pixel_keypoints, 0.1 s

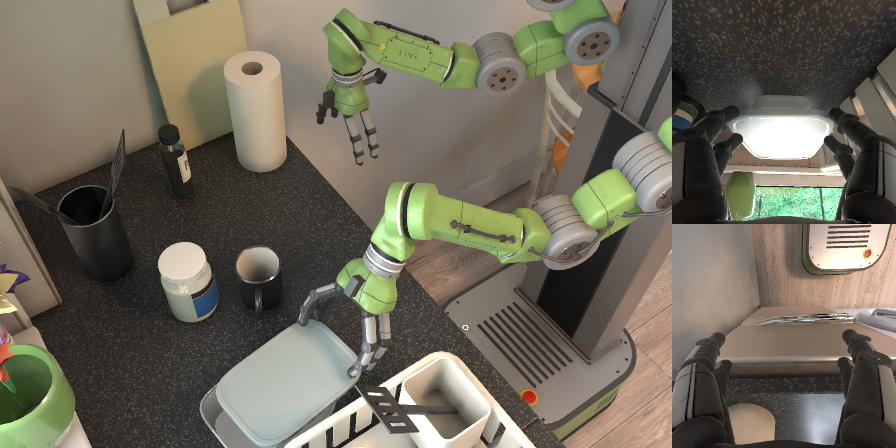R 22 -187 1486, 0 64 77, 55 64 -53, 126, tips 18 -74 147, 18 74 147, -18 74 147, -18 -74 147. L 0 184 1104, -43 81 40, 65 59 -48, 100, tips 19 58 147, 18 -58 147, -18 -59 147, -18 58 147. Camera 1056, 0 -63 -77

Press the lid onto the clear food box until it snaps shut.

R510300500491338500529397500t500500500i500500500m500500500r500500500 L526593492516720493468646491t500501501i500500500m500500500r500500500
